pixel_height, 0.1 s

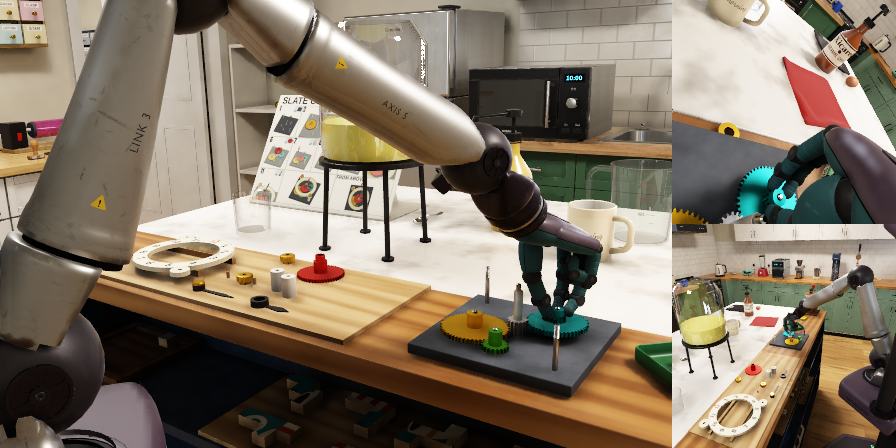R 262 307 754, 11 99 -1, 89 -9 45, 11, tips 14 32 124, 24 57 126, 6 58 125, -10 43 56, -22 42 51. Base. Camera 359, -1 25 97, 100 3 0

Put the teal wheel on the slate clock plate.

R558283080500500500516t500490500i500512500m500512500r500499502l500499501 B500500500
